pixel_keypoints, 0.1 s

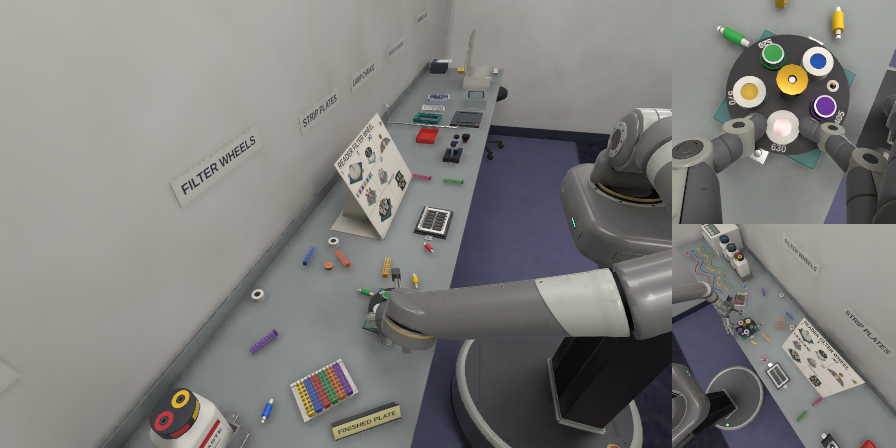R 149 232 802, 10 29 95, 99 -8 -8, 31, tips 0 -29 176, 30 102 172, 0 25 178, -30 108 170. Camera 744, -9 -78 -62

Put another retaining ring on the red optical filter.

R565641503553642502568641503t500504499i500500500m500493498r500504497
